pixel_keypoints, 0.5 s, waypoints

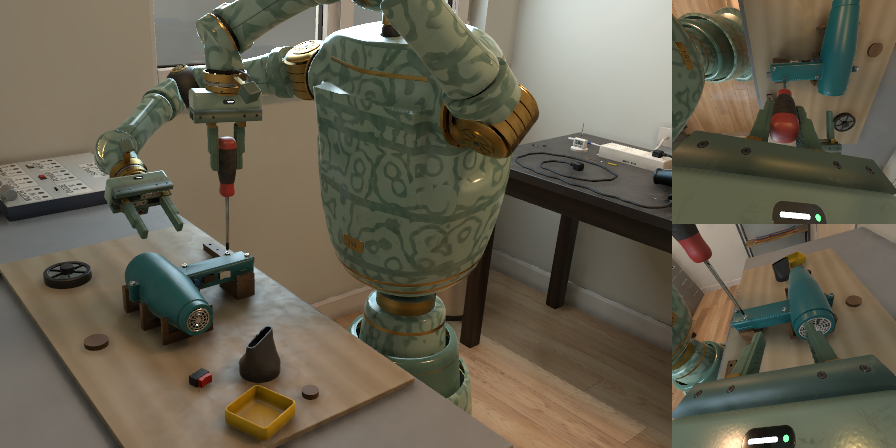R -312 5 1203, 54 68 -50, -78 19 -59, 56. L -184 -104 1135, -5 93 37, -93 10 -36, 29. Base. Camera 586, 4 -93 -37

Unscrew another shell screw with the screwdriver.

R299437500 L389300500385405511396407490
